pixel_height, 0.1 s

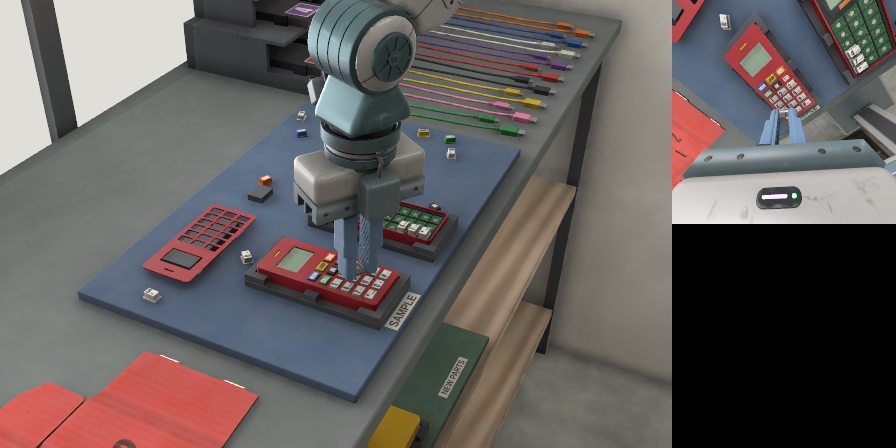R 22 487 642, 0 100 0, 88 0 47, 12. Camera 556, 0 57 82, 100 0 0

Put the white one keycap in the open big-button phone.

R365245069500559500496
